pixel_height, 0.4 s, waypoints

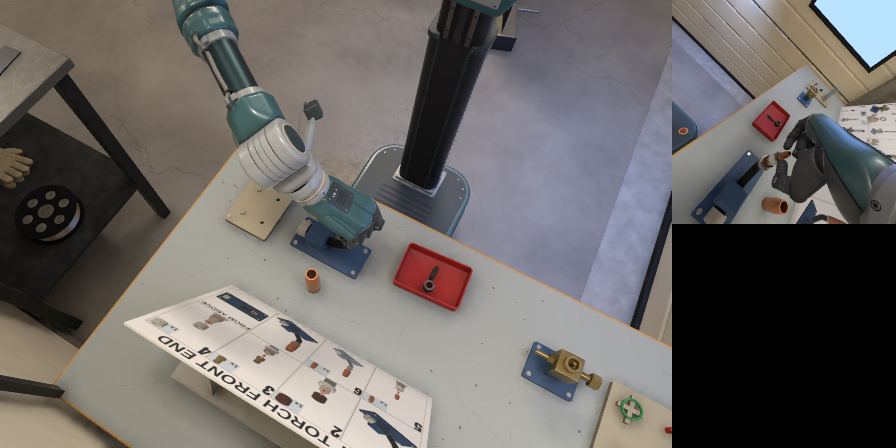R 20 709 322, 0 100 1, 95 0 -31, 8, tips 17 30 106, 18 63 108, 7 43 74, -10 41 66, -21 39 59. Camera 863, 0 91 42, 100 1 0

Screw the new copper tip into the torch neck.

R350225154499400499501t500500500i500500500m500500500r500500499l499500499
